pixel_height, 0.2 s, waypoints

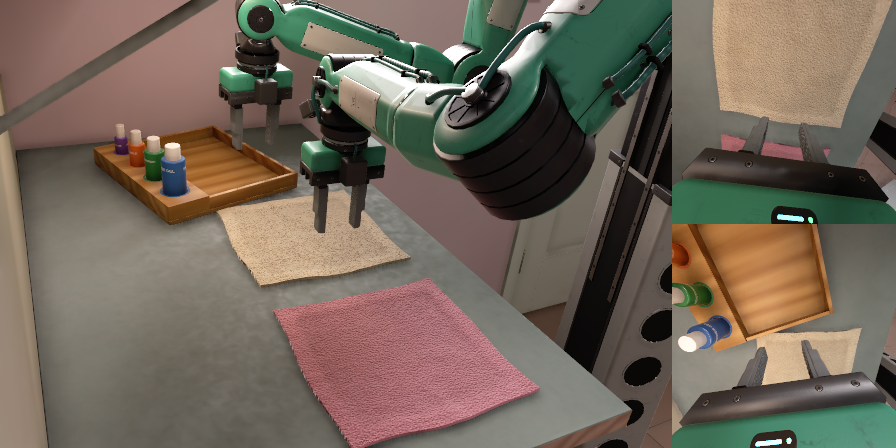R -111 399 1009, -3 100 3, 84 1 54, 51. L 34 442 816, -1 100 0, 91 1 40, 45. Base. Camera 523, 3 48 88, 100 -7 0

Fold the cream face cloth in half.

R277155096498512499496 L337220081500500500500 B500500500
